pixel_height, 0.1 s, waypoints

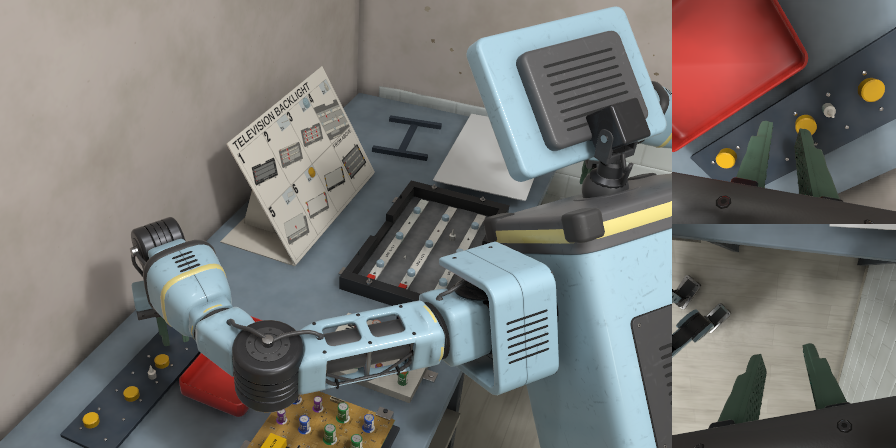R 548 882 1367, 0 100 1, 12 -1 99, 36. L -279 944 963, 1 100 1, -95 1 -31, 23. Base. Camera 1025, 0 59 81, 100 -1 0

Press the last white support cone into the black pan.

R586183143500500499500 L153349070500503501500 B500500500
